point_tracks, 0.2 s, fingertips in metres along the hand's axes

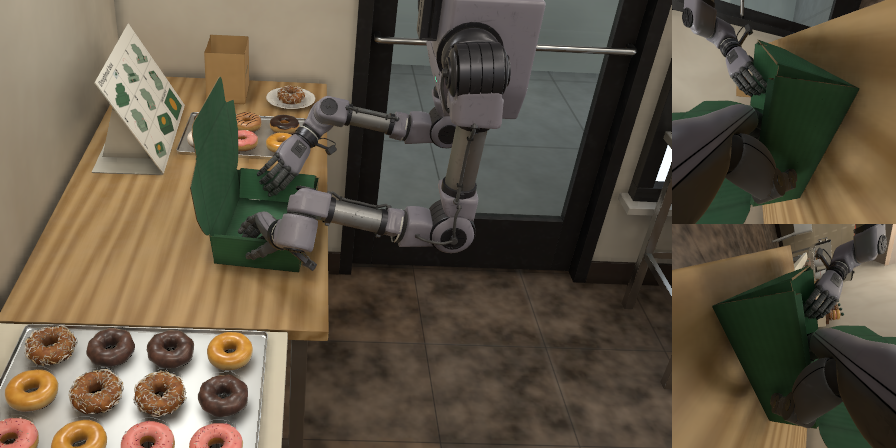R -167 -104 1961, -71 59 38, -5 50 -86, 30, tips 16 34 122, 24 81 126, 5 76 125, -13 69 121, -33 70 110. L -193 61 1717, -71 49 51, -12 62 -78, 25, tips 15 -34 122, 23 -77 126, 5 -72 126, -12 -65 122, -32 -65 109. Base. Camera 1922, 5 -82 -57
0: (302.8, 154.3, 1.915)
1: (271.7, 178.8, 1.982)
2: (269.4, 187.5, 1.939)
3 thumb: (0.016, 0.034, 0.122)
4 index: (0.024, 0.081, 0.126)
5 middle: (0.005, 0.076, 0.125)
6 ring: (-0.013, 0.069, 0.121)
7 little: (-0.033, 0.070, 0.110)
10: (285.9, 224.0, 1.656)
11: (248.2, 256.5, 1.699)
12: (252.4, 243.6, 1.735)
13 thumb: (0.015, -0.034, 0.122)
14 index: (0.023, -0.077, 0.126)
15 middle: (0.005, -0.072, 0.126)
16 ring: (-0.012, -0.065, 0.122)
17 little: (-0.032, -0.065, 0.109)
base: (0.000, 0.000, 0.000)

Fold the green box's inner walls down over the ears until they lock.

0: (303.9, 154.8, 1.915)
1: (272.4, 180.7, 1.975)
2: (270.9, 186.5, 1.947)
4 index: (0.023, 0.067, 0.124)
5 middle: (0.005, 0.072, 0.124)
6 ring: (-0.013, 0.068, 0.121)
7 little: (-0.032, 0.070, 0.110)
10: (286.9, 224.3, 1.657)
11: (249.9, 254.6, 1.706)
12: (252.7, 246.0, 1.730)
13 thumb: (0.016, -0.036, 0.122)
14 index: (0.022, -0.064, 0.124)
15 middle: (0.005, -0.067, 0.125)
16 ring: (-0.012, -0.064, 0.122)
17 little: (-0.032, -0.066, 0.109)
